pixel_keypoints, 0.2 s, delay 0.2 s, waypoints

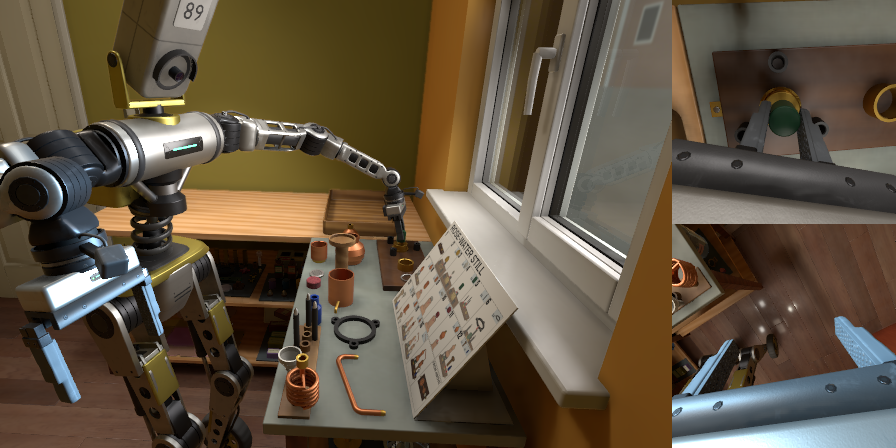R -268 159 455, 17 94 29, -34 33 -88, 110. L 230 38 1320, 23 94 27, -31 33 -89, 30. Base. Camera 579, 2 -93 -36

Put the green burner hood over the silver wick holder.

R244558500320647500227750500 L558470502563521506565515499 B500500500
